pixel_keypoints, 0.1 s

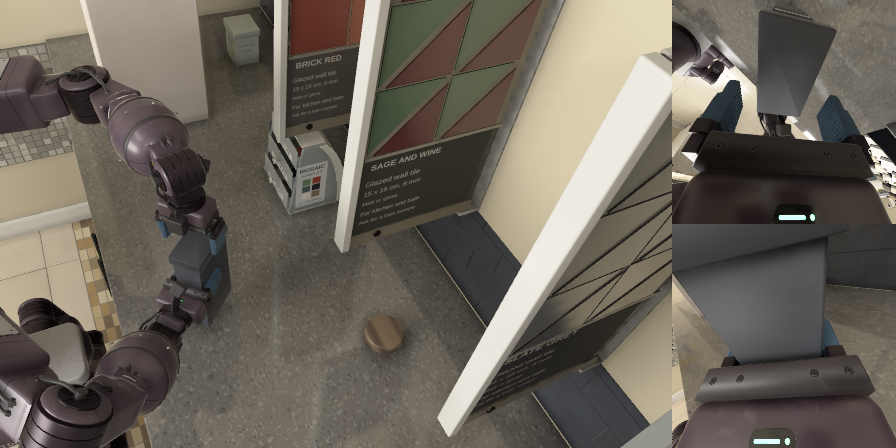R -283 100 1200, 34 -77 54, 94 30 -16, 58. L -275 22 1100, -7 63 77, 94 30 -16, 94. Camera 2077, 9 -65 -76

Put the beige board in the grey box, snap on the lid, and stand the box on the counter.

R338645497352563496381579498 L346451500381527500328500500
